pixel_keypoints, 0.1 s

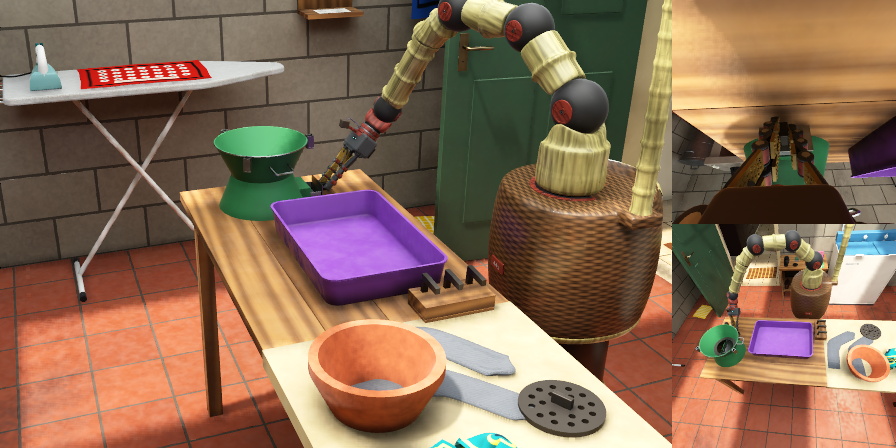R -22 -122 2411, -62 78 10, 35 39 -85, 11. Base. Camera 926, 1 -91 -42

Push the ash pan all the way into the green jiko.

R512391498485436496488440500 B500500500
